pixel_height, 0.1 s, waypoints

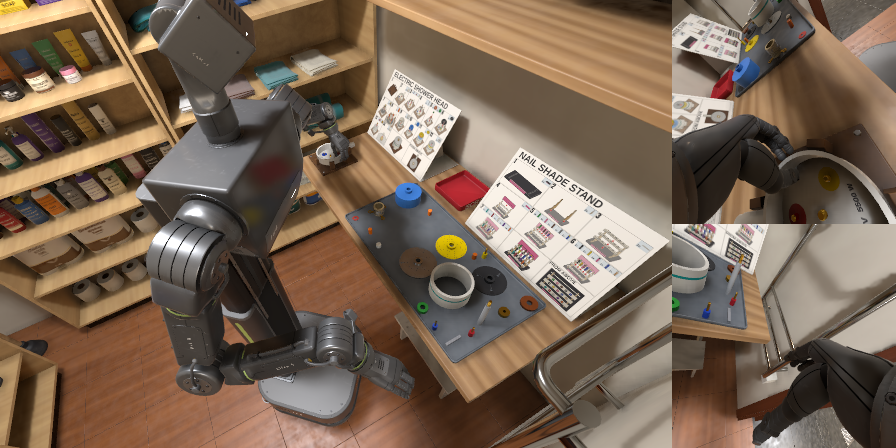R 26 786 222, 0 100 0, 96 0 -27, 81, tips 13 -10 103, 18 89 104, 3 90 105, -11 90 102, -24 88 86. L -84 877 1139, -7 98 17, -72 -17 67, 18, tips 12 -24 104, 20 -54 105, 5 -55 105, -9 -35 51, -19 -34 46. Base. Camera 925, -8 75 65, 99 11 0

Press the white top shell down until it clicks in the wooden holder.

R386374138t500500500 L338151073500500500501t500501499i500499500m499500500r500501504l500500502 B500501500
